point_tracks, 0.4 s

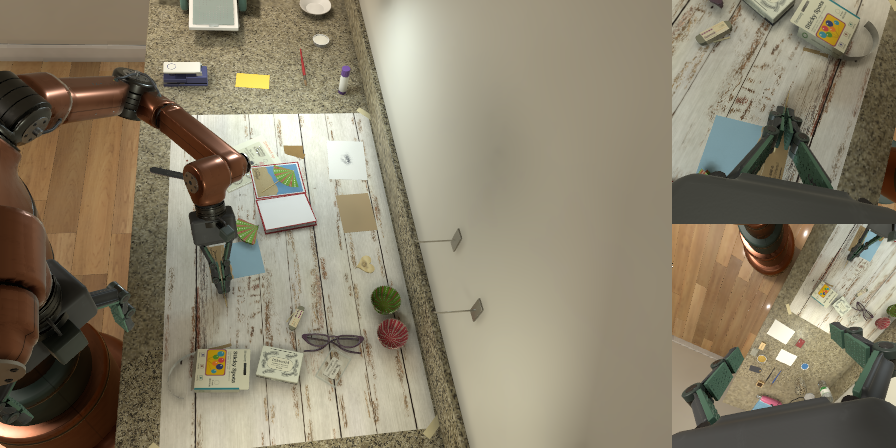R -321 177 697, -12 55 82, 60 -62 50, 138. L -261 138 1296, 4 89 46, -95 18 -26, 2. Camera 1197, 12 -55 -82
0: (46.3, 327.1, 0.598)
1: (19.5, 416.4, 0.657)
2: (126.2, 320.8, 0.737)
10: (214.4, 237.1, 1.241)
11: (216.9, 283.8, 1.293)
12: (226.5, 281.8, 1.299)

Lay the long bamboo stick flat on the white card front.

0: (46.4, 327.3, 0.598)
1: (19.5, 416.6, 0.657)
2: (126.2, 321.0, 0.737)
10: (222.5, 219.2, 1.210)
11: (220.1, 267.6, 1.261)
12: (229.1, 267.3, 1.264)
